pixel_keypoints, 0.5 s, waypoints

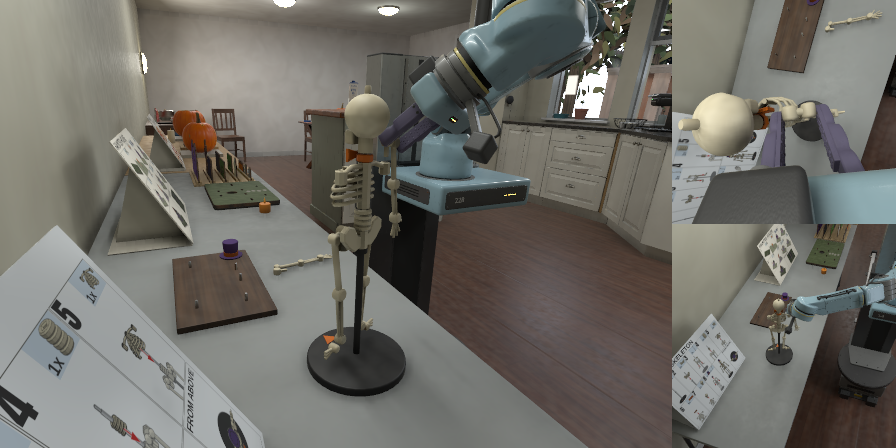R 71 -111 486, -69 51 51, 61 5 79, 31. Camera 363, 2 -95 -31

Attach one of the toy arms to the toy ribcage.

R633279500549377527556381477
